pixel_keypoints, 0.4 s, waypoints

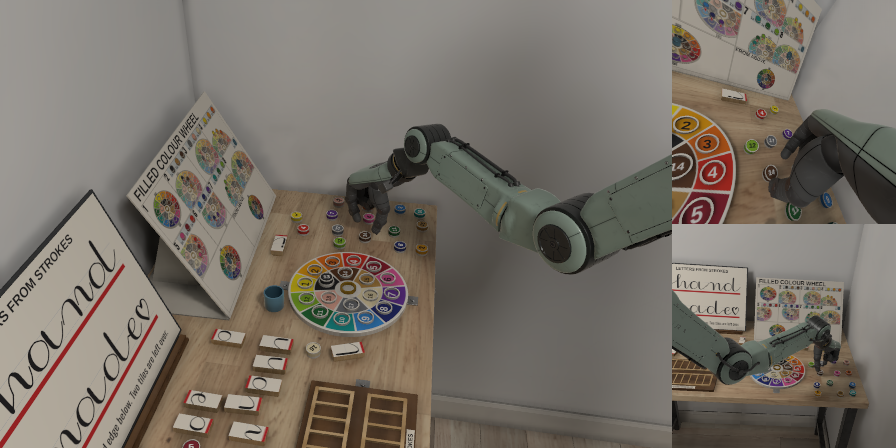R 66 -7 1310, -2 81 59, -69 -43 58, 21, tips 19 28 148, 20 84 150, 8 53 89, -13 49 80. Base. Camera 815, 2 -81 -59

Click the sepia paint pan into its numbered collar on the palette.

R531442514534516515523506512t500500500i500499500m500500500r500500500 B500500500
